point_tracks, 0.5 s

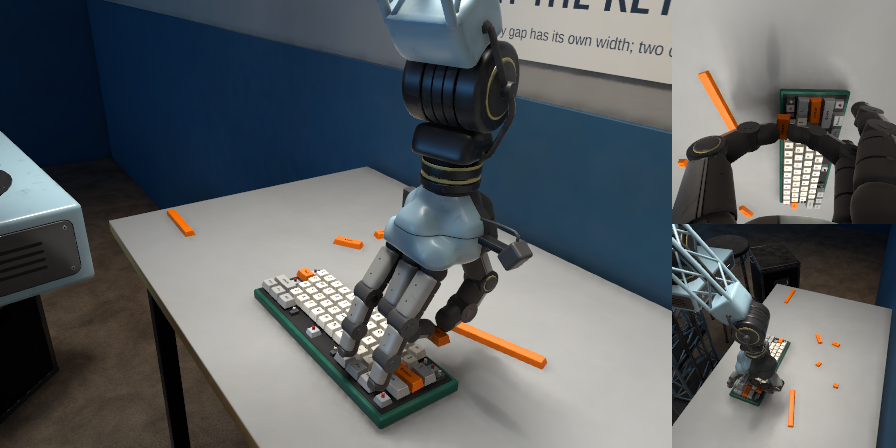R 111 120 630, -1 90 43, -86 21 -47, 7, tips 0 -17 158, 30 97 176, 0 13 160, -30 95 176. Camera 437, 1 -91 -42
0: (443.0, 233.8, 0.579)
1: (442.0, 324.8, 0.637)
2: (423.5, 331.9, 0.624)
3: (0.000, -0.017, 0.158)
4: (0.030, 0.097, 0.176)
5: (0.000, 0.013, 0.160)
6: (-0.030, 0.095, 0.176)

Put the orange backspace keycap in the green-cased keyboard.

0: (442.3, 257.3, 0.570)
1: (439.5, 348.5, 0.626)
2: (426.1, 354.6, 0.616)
3: (0.000, -0.013, 0.156)
4: (0.030, 0.096, 0.176)
5: (0.000, 0.006, 0.157)
6: (-0.030, 0.095, 0.177)
